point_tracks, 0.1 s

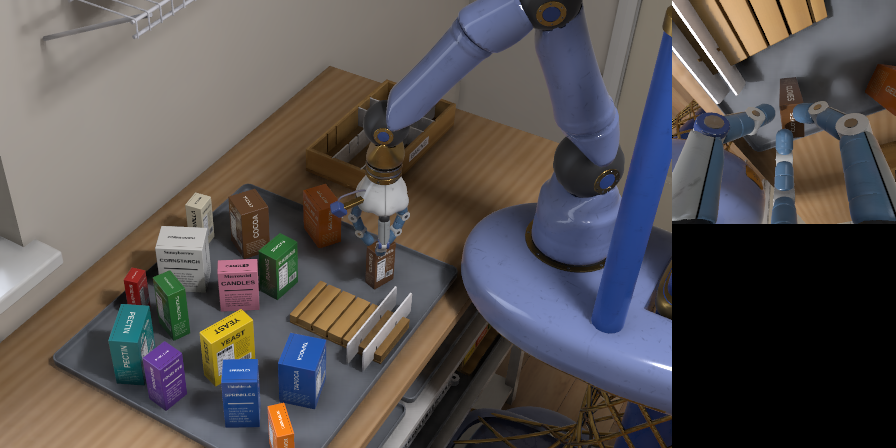R 75 30 1754, -2 75 66, -7 -66 75, 21, tips 0 -18 146, 16 9 146, -16 10 146. Base. Camera 1273, 1 -76 -65
0: (381.6, 187.1, 1.674)
1: (379.6, 248.4, 1.738)
2: (377.2, 232.5, 1.769)
3: (0.000, -0.018, 0.146)
4: (0.016, 0.009, 0.146)
5: (-0.016, 0.010, 0.146)
base: (0.000, 0.000, 0.000)

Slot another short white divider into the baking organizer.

0: (379.3, 207.4, 1.638)
1: (376.9, 269.9, 1.700)
2: (375.3, 253.7, 1.731)
